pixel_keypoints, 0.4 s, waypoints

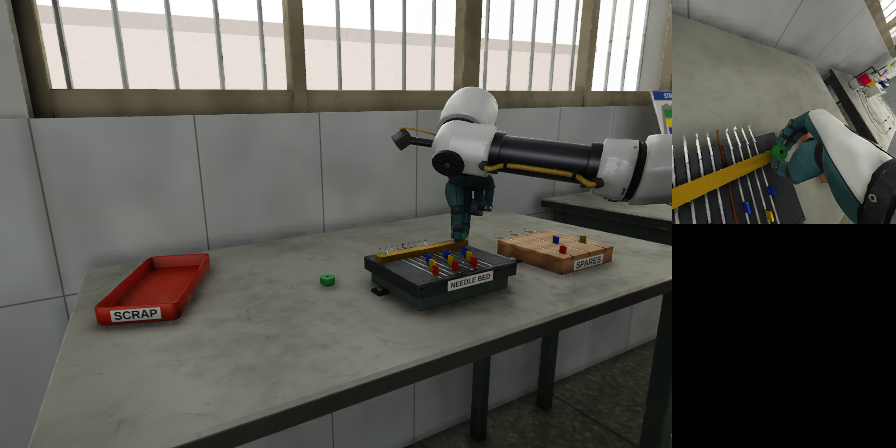R 221 13 741, 4 97 23, 36 -23 91, 18, tips 16 29 124, 23 63 125, 6 61 125, -10 40 63, -21 39 57. Base. Camera 267, -4 -97 -23

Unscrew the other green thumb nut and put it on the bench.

R624410500627510510617508489t499521493i499489496m500490495r500500495l500501497 B500500500
